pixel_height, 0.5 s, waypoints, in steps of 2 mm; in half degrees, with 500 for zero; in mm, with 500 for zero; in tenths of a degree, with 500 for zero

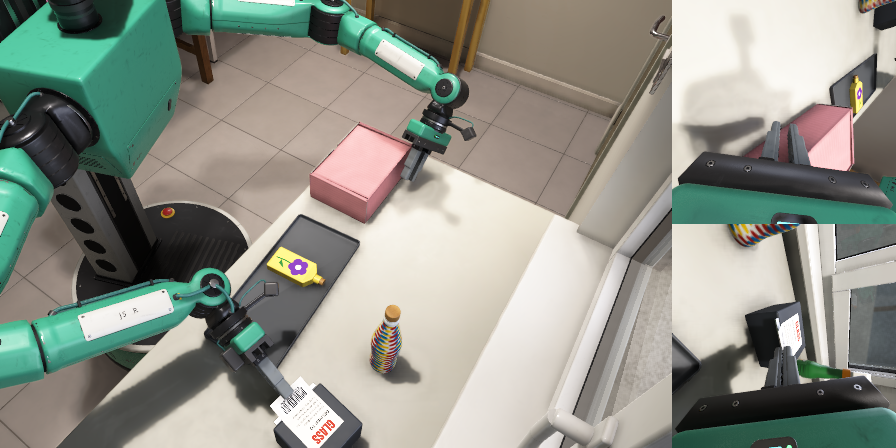R -72 838 311, 64 45 -62, 33 -89 -31, 1. L 187 867 838, -39 77 -51, -73 -59 -34, 12. Base. Camera 1651, 1 78 62, 100 -2 0

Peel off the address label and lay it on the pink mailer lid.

R279372433501500502499 L408174392500500500500
